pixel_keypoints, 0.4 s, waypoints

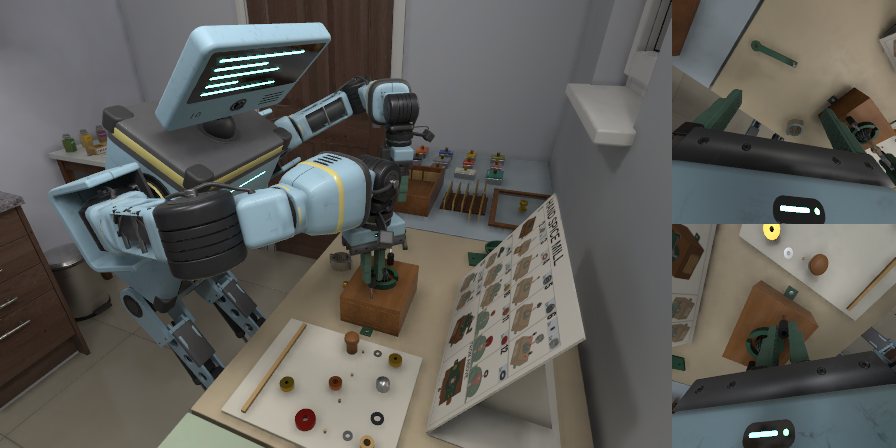R 72 102 747, 3 88 48, -93 20 -31, 14. L 161 -96 998, 2 88 47, 10 47 -88, 110. Base. Camera 577, -3 -88 -48

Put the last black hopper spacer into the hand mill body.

R536496504539573499530576505 L561380499565460500553432500 B500500500
